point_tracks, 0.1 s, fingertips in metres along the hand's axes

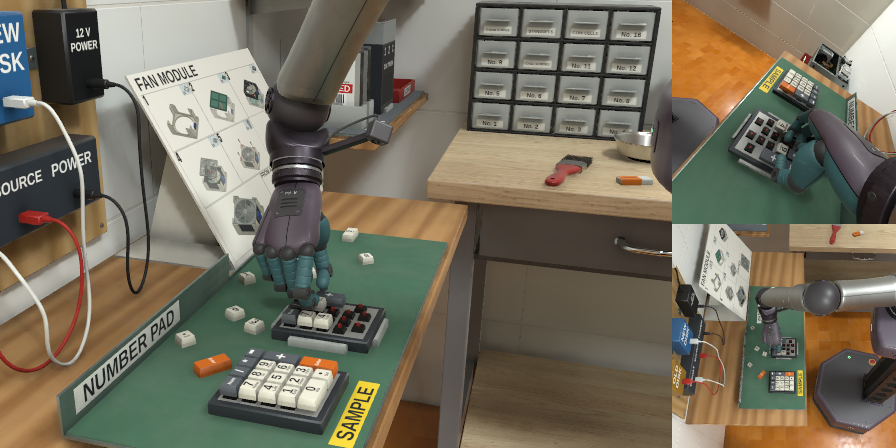R -21 89 847, 19 91 36, -24 40 -88, 12, tips 18 28 107, 17 66 108, 7 44 70, -10 41 62, -21 39 56. Base. Camera 398, 1 -95 -33
0: (296.0, 204.4, 0.804)
1: (320.5, 292.4, 0.861)
2: (313.3, 305.9, 0.833)
3 thumb: (0.018, 0.028, 0.107)
4 index: (0.017, 0.066, 0.108)
5 middle: (0.007, 0.044, 0.070)
6 ring: (-0.010, 0.041, 0.062)
7 little: (-0.021, 0.039, 0.056)
base: (0.000, 0.000, 0.000)

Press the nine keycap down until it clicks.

0: (313.2, 201.9, 0.812)
1: (320.1, 285.8, 0.880)
2: (313.0, 300.1, 0.851)
4 index: (0.017, 0.067, 0.108)
5 middle: (0.007, 0.044, 0.073)
6 ring: (-0.010, 0.041, 0.064)
7 little: (-0.021, 0.039, 0.058)
